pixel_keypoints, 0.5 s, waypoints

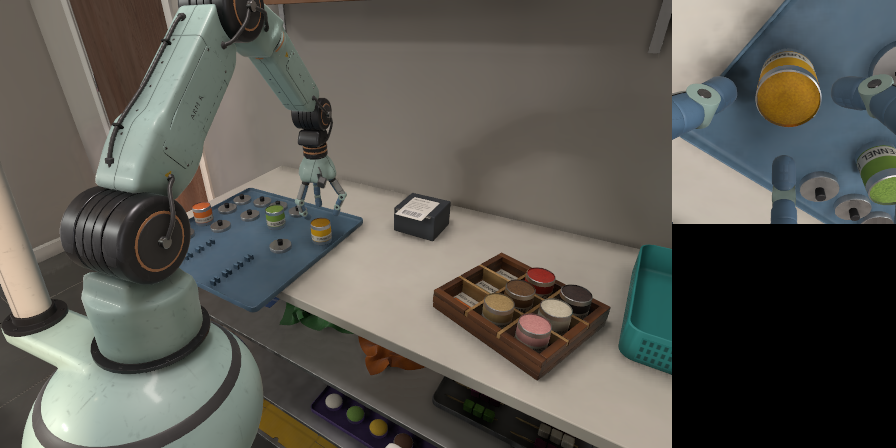R -40 -38 1089, 7 87 49, -94 -12 33, 67, tips 0 -41 146, 36 21 146, -36 21 147. Base. Camera 605, -6 -87 -49

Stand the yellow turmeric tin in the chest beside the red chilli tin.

R478415506499480506466475507t500500500i500500500m499501500
